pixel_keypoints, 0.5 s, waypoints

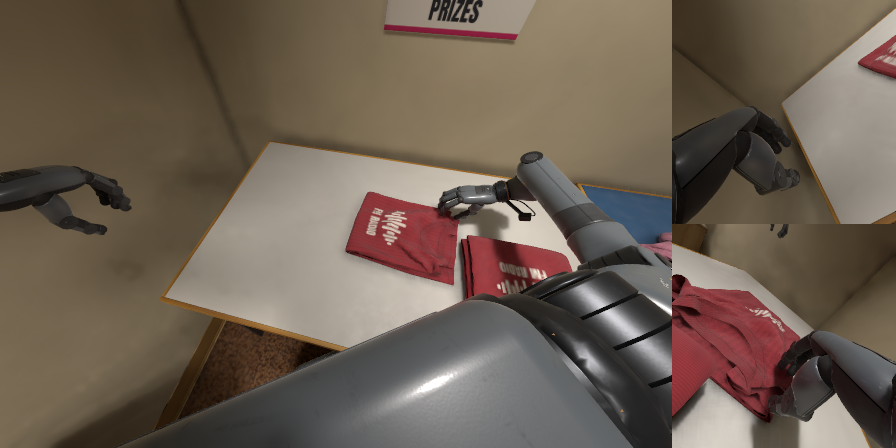R 383 -35 750, -30 49 82, -93 -35 -13, 41, tips 17 18 123, 26 75 125, 6 75 125, -15 75 121. L -414 -16 407, 0 50 87, -24 84 -48, 35, tips 17 -21 124, 26 -72 125, 6 -72 125, -15 -73 121. Base. Head -20 55. Camera 634, 0 -57 -82

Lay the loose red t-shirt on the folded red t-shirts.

R648447487627486489609476489t500500500i500500500m500500500r500500500 L195415500t500500500i500500500m500499500r500500500 B500500500
